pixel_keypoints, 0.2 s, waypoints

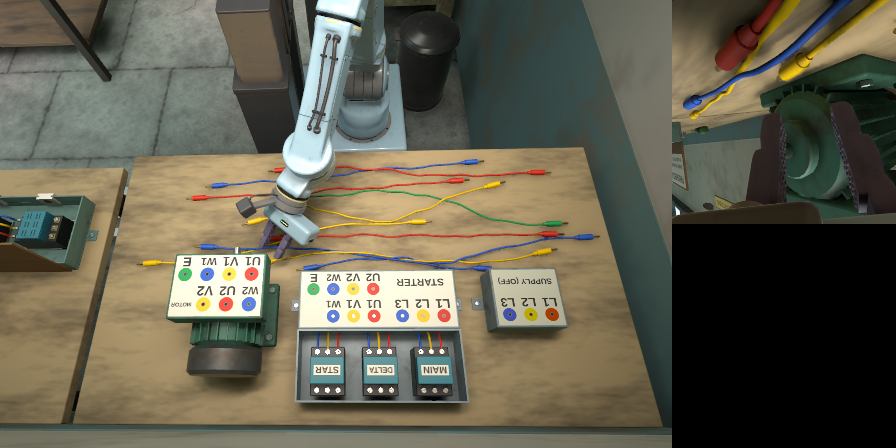R -134 35 784, -46 79 41, 76 59 -29, 28. Base. Camera 779, -4 -40 -92

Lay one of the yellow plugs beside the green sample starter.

R453457509 B500500500
